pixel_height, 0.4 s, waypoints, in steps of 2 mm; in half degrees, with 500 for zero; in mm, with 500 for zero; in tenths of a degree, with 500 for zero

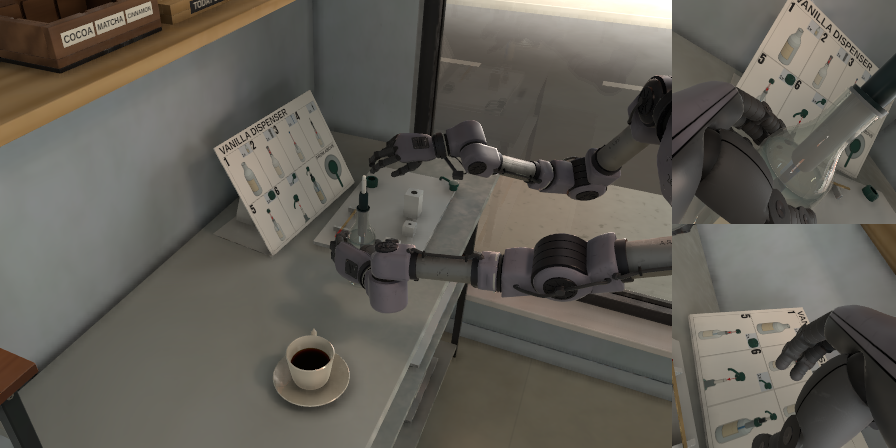R 124 747 1327, -63 70 34, -77 -49 -41, 59, tips 15 9 124, 24 84 125, 5 83 125, -11 40 66, -27 38 60. L 58 798 1096, 28 26 92, 96 0 -29, 57, tips 15 -11 124, 24 -82 125, 5 -84 125, -14 -84 122, -34 -78 109. Base. Camera 1694, 0 57 82, 100 0 0

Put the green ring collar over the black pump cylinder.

R382167457460525481499t500500500i500500500m500500500r500500500l500500500 L361240448500500500485t502469494i499517498m500511498r499504500l500501500 B500500500
